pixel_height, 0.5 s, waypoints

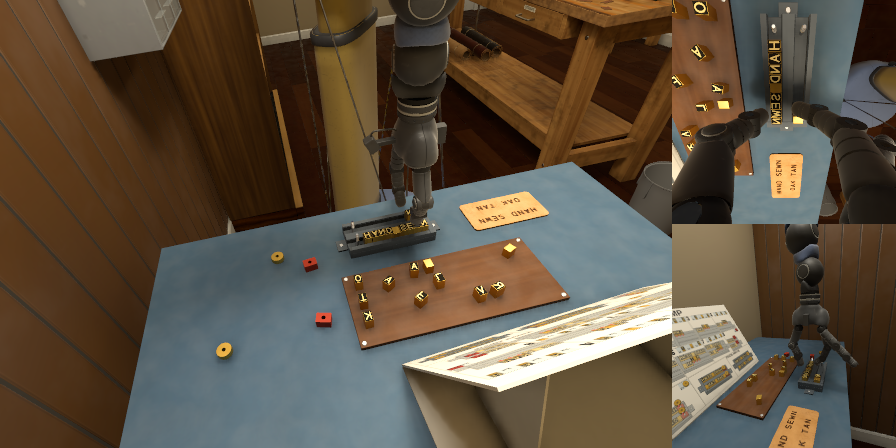R 99 445 527, 0 100 1, -14 -1 99, 82, tips 0 -33 182, 15 19 179, -15 125 156. Base. Camera 528, -7 68 73, 100 10 0

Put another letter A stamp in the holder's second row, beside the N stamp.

R399226084500399499501t500500500i500501499m500501499 B500500500
